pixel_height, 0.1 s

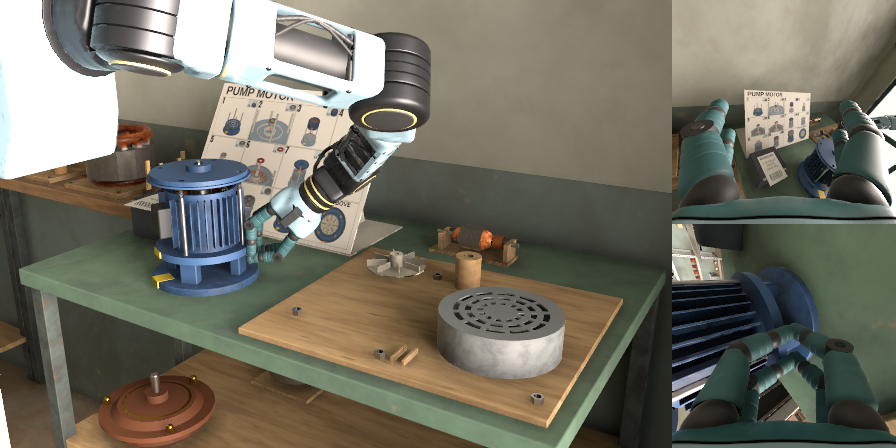R -142 414 1125, -74 65 18, 63 76 -15, 0, tips 19 3 126, 19 11 132, -19 13 133, -19 5 125. L -511 67 1335, 93 7 35, 36 -31 -88, 112, tips 19 66 131, 19 -66 131, -19 -66 131, -19 66 131. Base. Camera 472, 0 32 95, 100 1 0

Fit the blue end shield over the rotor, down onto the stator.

R257248055499499501500t500504498i500472486m500470484r500511494 L046023404500500500500 B500500501
